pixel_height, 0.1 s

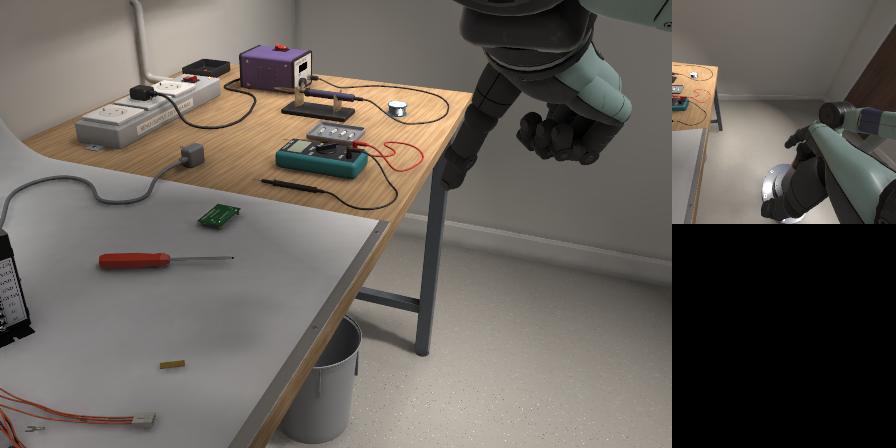R 132 183 449, -16 92 35, 84 -5 53, 56, tips 15 -2 124, 15 95 125, 6 43 74, -10 40 66, -21 39 60. Camera 448, 1 48 88, 100 -2 0

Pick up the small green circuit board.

R464150258503492495484t500511493i500486487m500500500r500500500l500500500
